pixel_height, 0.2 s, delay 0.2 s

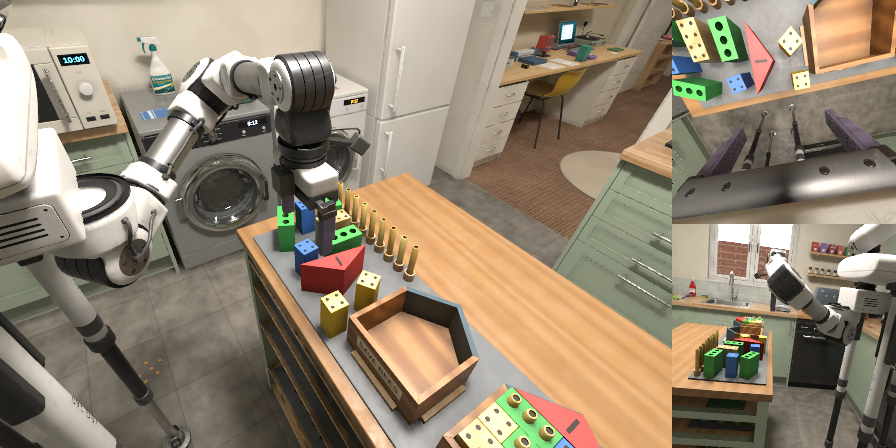R -36 353 427, 0 100 0, 55 0 -83, 110. Base. Camera 606, 2 63 78, 100 -4 0

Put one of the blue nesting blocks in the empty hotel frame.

R305210244500495500460 B500500500
